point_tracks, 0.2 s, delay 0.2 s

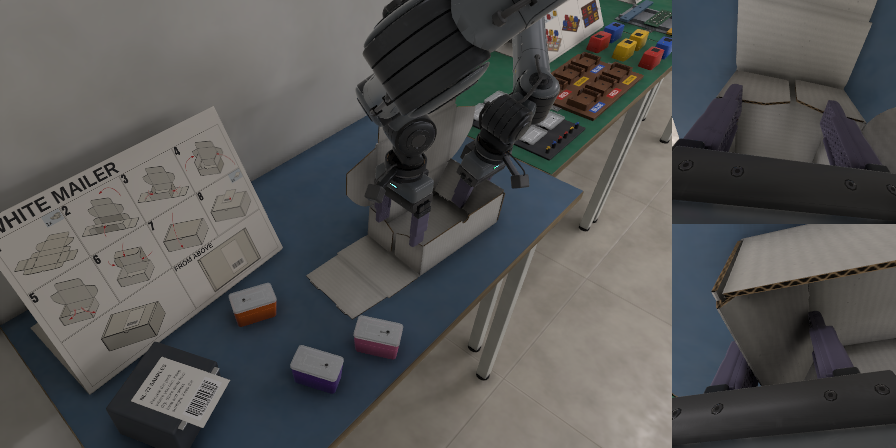R 277 -62 1125, -14 60 78, -76 44 -48, 47. L 117 3 988, 1 74 67, -65 -51 57, 76. Base. Camera 1563, 0 -73 -68
0: (487.9, 153.0, 1.031)
1: (477.1, 186.9, 1.141)
2: (456.5, 200.0, 1.109)
10: (403.6, 172.4, 0.907)
11: (380.1, 211.8, 1.015)
12: (417.5, 238.5, 0.961)
base: (0.000, 0.000, 0.000)

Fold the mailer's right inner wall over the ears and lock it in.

0: (495.4, 163.0, 1.040)
1: (471.3, 190.0, 1.151)
2: (460.3, 197.0, 1.134)
10: (404.7, 175.1, 0.911)
11: (380.7, 213.4, 1.019)
12: (418.0, 240.4, 0.966)
